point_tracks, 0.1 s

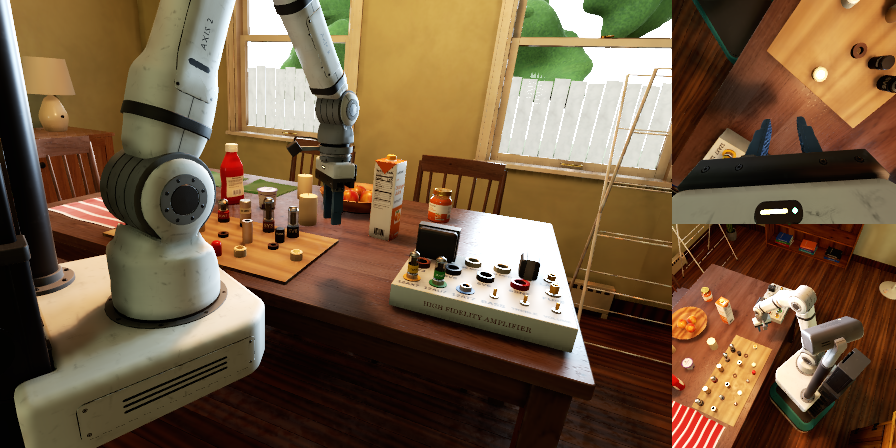R -8 -18 855, -5 95 32, -36 -31 88, 36. Base. Camera 400, 6 -94 -32
0: (333.8, 159.4, 0.817)
1: (335.8, 218.8, 0.831)
2: (326.7, 211.1, 0.880)
base: (0.000, 0.000, 0.000)

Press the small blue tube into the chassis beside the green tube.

0: (311.1, 156.0, 0.842)
1: (313.1, 213.6, 0.856)
2: (305.4, 206.3, 0.905)
